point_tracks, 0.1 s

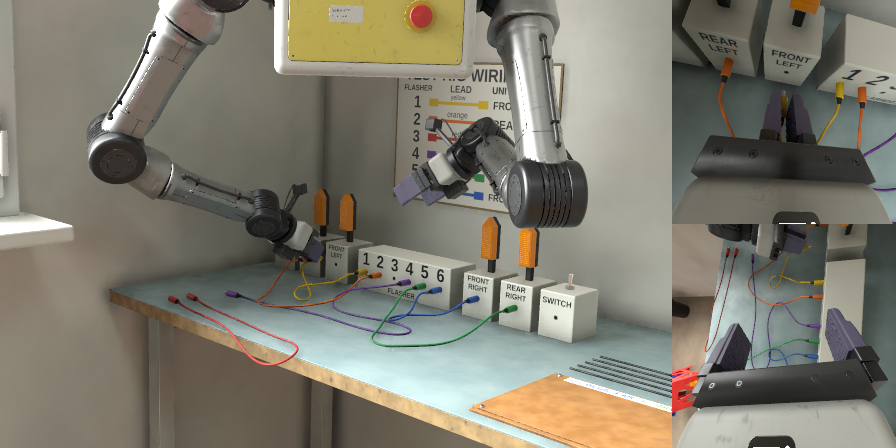R 152 -56 1718, -72 52 47, 54 -1 84, 94. L -49 58 1905, 56 46 69, 72 14 -68, 11. Base. Camera 456, 2 -99 -17
0: (464.2, 158.7, 1.662)
1: (400.6, 193.0, 1.670)
2: (428.4, 193.9, 1.766)
10: (277.5, 224.7, 1.822)
11: (316.9, 251.8, 1.895)
12: (306.7, 249.5, 1.915)
base: (0.000, 0.000, 0.000)

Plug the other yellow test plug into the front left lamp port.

0: (464.6, 158.7, 1.662)
1: (400.9, 192.9, 1.670)
2: (428.7, 193.9, 1.766)
10: (284.1, 230.2, 1.843)
11: (322.2, 257.0, 1.916)
12: (315.8, 255.5, 1.930)
